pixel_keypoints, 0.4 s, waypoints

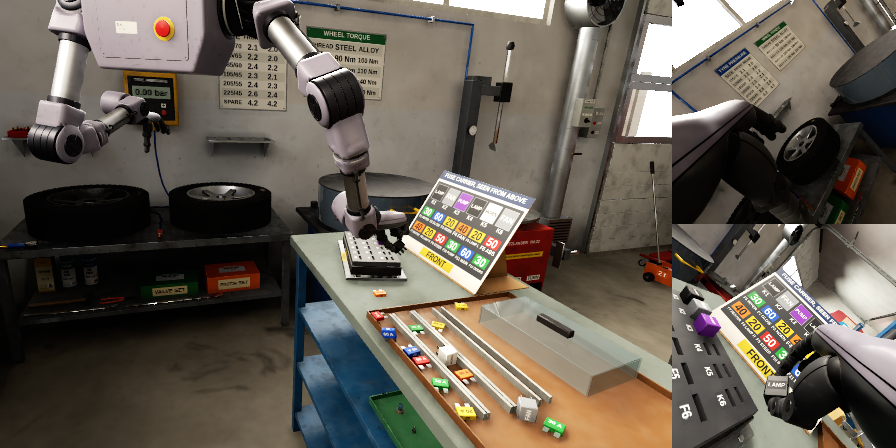R 170 55 1207, 38 79 47, 68 -59 44, 11, tips 15 29 124, 22 65 125, 5 45 62, -12 43 56, -28 40 51. L -634 -297 1518, -5 70 72, -27 68 -68, 96, tips 15 12 123, 26 -105 124, 5 -106 125, -16 -106 122, -40 -102 103. Base. Camera 508, 5 -95 -29

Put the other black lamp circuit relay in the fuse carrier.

R552467526551517546557514537t506527490i498473489m500500500r500500500l500500500 L312329500 B500500500
